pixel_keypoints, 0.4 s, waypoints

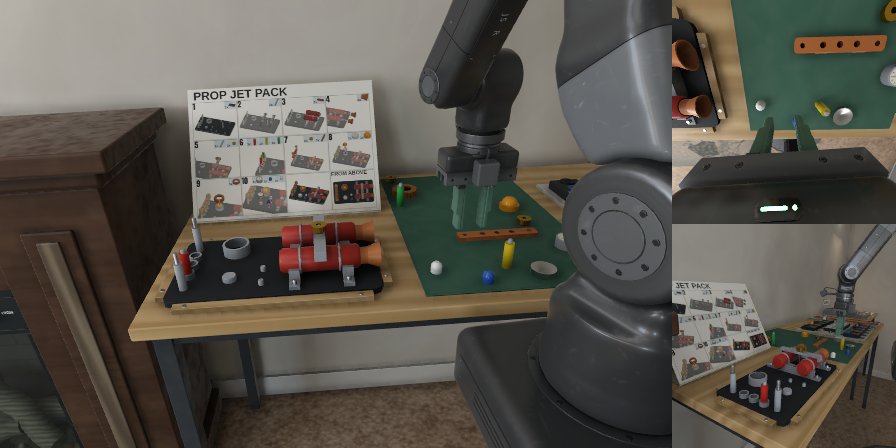R 220 -7 716, 4 88 47, 99 -9 9, 29. Camera 1229, -4 -89 -45

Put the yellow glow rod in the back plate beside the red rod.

R686399516660504513688500512
